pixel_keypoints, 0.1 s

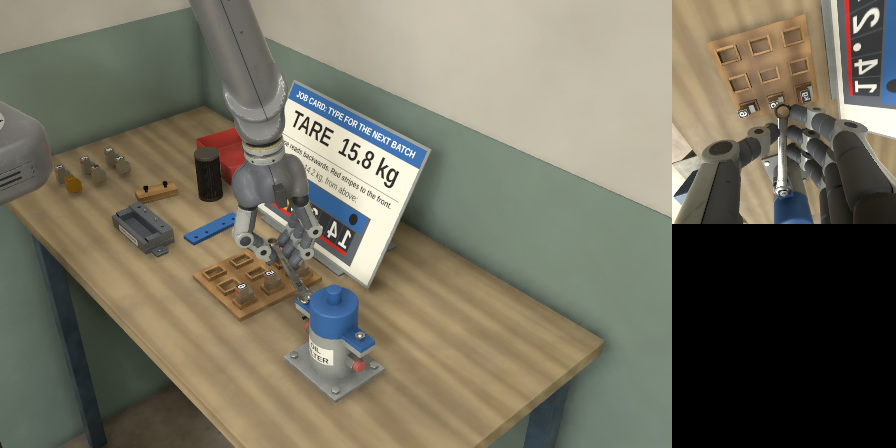R -90 40 1215, 8 81 59, 93 -27 26, 7, tips 0 -18 175, 30 14 178, 0 13 178, -30 14 177. Base. Camera 818, 0 -83 -56

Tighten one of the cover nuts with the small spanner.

R435443501438538501450533499t500520491i500491496m500491496r500489496 B500500500
